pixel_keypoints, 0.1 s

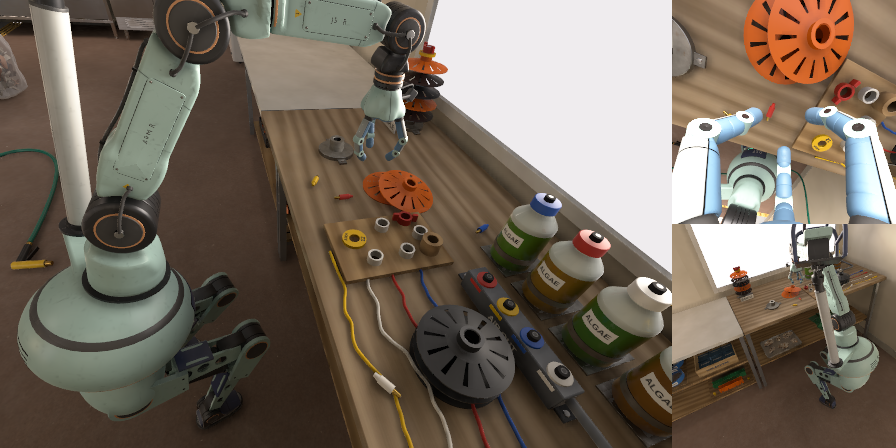R 89 -171 762, -10 74 67, 18 68 -71, 56, tips 0 -36 146, 31 18 146, -31 18 146. Base. Camera 1324, 10 -73 -67

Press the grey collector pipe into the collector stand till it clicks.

R546312499532375502541403496t500500500i500501500m500500500 B512478500
